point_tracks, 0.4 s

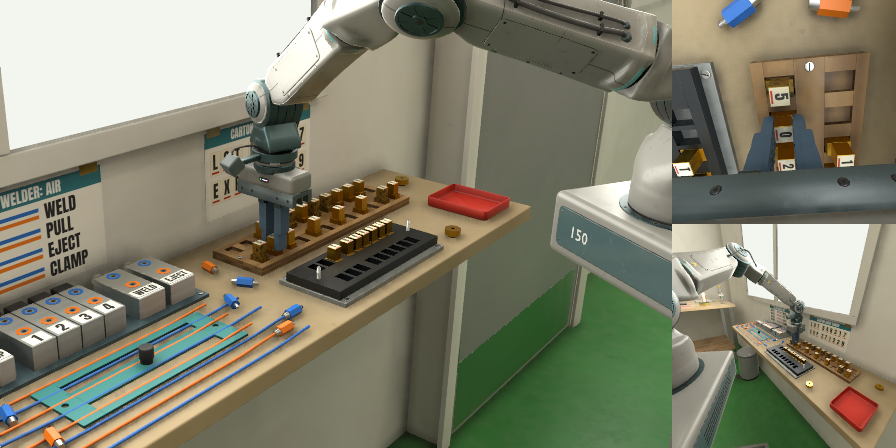R -97 25 1362, -3 93 37, -80 -25 54, 15. Base. Camera 1329, 3 -93 -37
0: (273.5, 166.6, 1.317)
1: (281.6, 242.1, 1.353)
2: (264.6, 236.3, 1.372)
base: (0.000, 0.000, 0.000)

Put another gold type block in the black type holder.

0: (290.3, 141.0, 1.287)
1: (294.2, 217.7, 1.326)
2: (284.2, 214.5, 1.337)
